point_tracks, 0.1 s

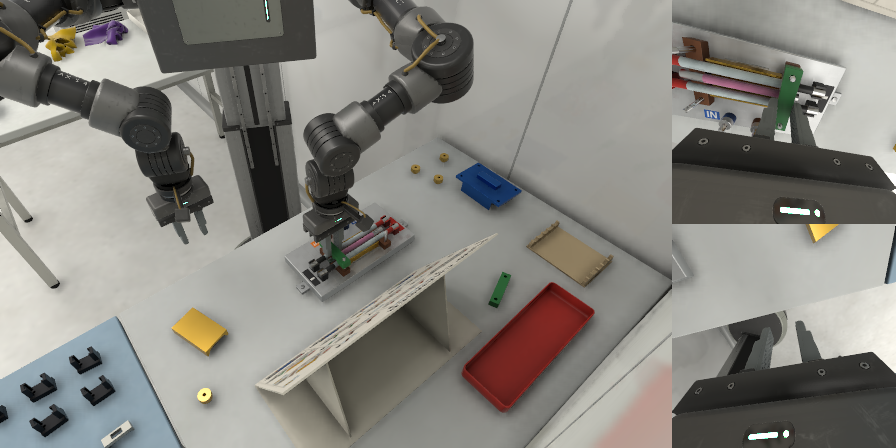R -302 19 913, 2 68 73, -80 45 -39, 32. L -8 50 946, 2 68 73, -79 46 -41, 19. Base. Camera 797, -2 -68 -73
0: (176.0, 190.3, 0.825)
1: (203.9, 226.3, 0.924)
2: (180.8, 237.7, 0.903)
10: (330.0, 207.3, 0.858)
11: (324.4, 250.2, 0.938)
12: (338.5, 241.6, 0.954)
base: (0.000, 0.000, 0.000)

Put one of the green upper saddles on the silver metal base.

0: (176.1, 190.2, 0.825)
1: (204.0, 226.2, 0.924)
2: (181.0, 237.6, 0.903)
10: (329.8, 211.0, 0.867)
11: (327.7, 251.2, 0.950)
12: (334.8, 246.8, 0.959)
